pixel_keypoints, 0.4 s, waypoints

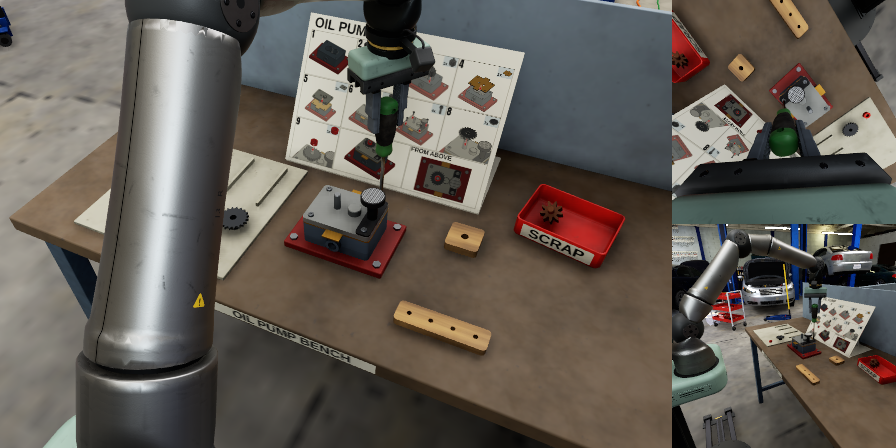R 77 -160 858, 1 71 70, -88 34 -33, 33. Camera 741, -1 -71 -70

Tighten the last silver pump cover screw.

R552235501549338499548349502
